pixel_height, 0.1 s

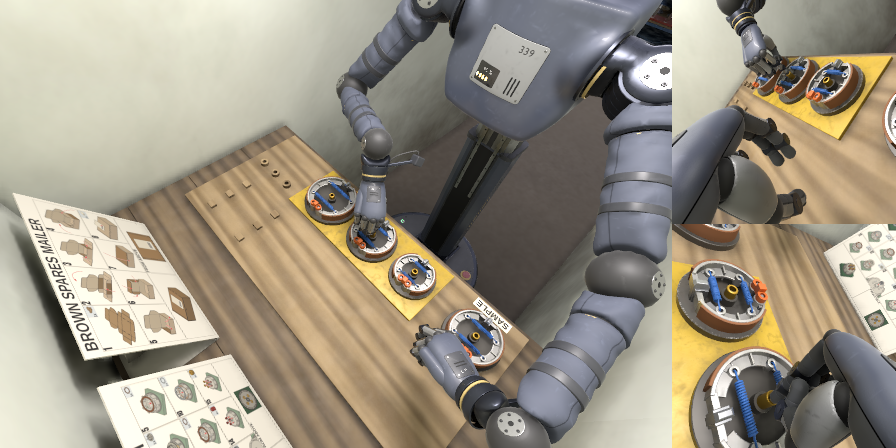R 124 721 467, 0 100 -4, -6 -4 -100, 0, tips 21 44 81, 18 48 125, 6 43 74, -10 40 67, -23 39 60. L 203 656 134, -17 97 17, 24 21 -95, 31, tips 15 -24 124, 24 -70 125, 7 -70 126, -10 -40 66, -22 -39 60. Base. Camera 800, 3 83 55, 100 -3 0

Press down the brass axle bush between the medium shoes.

R371228074t500500500i500501500m500500500r500500501l500499500 L428354144500500500499t500500500i500501500m500500500r500500499l500500500 B500500500
